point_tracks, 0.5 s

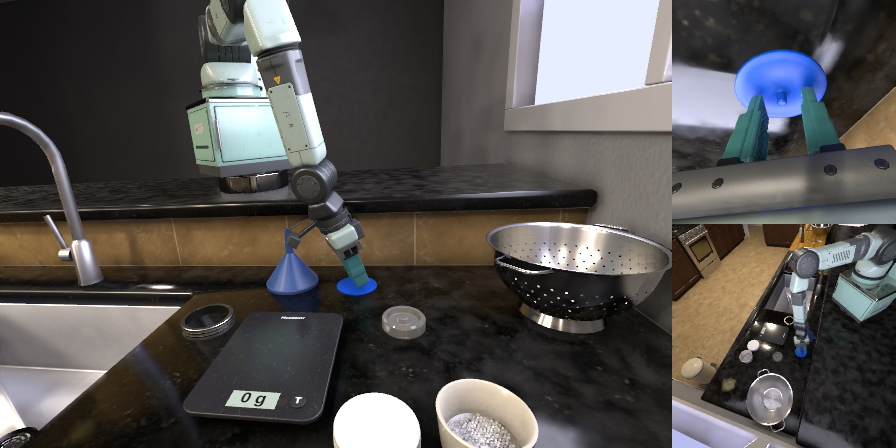R 45 109 688, 38 86 34, -29 -24 93, 34. Camera 315, -6 -96 -27
0: (334.7, 226.1, 0.647)
1: (361.1, 279.8, 0.663)
2: (352.2, 269.8, 0.713)

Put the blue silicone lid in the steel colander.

0: (334.6, 226.0, 0.647)
1: (358.1, 276.4, 0.679)
2: (354.8, 272.7, 0.697)
